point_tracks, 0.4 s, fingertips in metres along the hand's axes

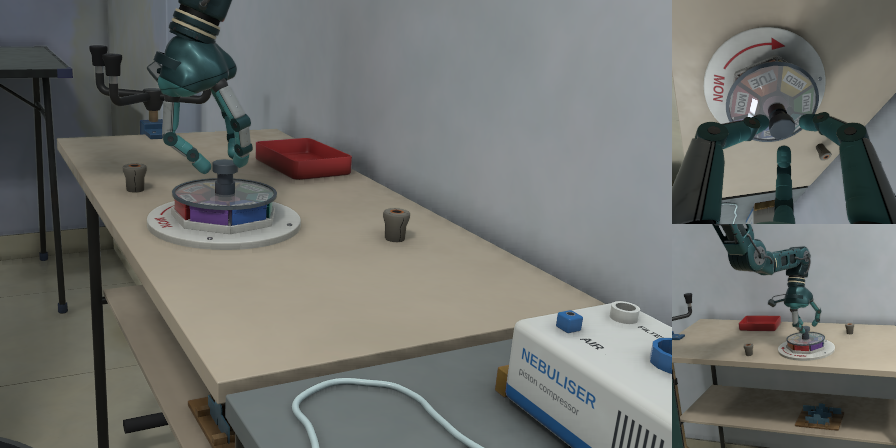R -146 -90 1027, 27 90 34, 93 -34 16, 42, tips 0 -29 152, 25 15 153, -25 15 153. Base. Camera 338, 5 -95 -31
0: (193.9, 65.6, 0.987)
1: (201.3, 162.0, 1.023)
2: (246.3, 146.9, 1.032)
3 thumb: (0.000, -0.029, 0.152)
4 index: (0.025, 0.015, 0.153)
5 middle: (-0.025, 0.015, 0.153)
base: (0.000, 0.000, 0.000)

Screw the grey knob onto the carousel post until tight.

0: (160.6, 35.9, 0.995)
1: (192.9, 129.6, 1.015)
2: (233.8, 103.3, 1.022)
3 thumb: (0.000, -0.030, 0.153)
4 index: (0.026, 0.015, 0.153)
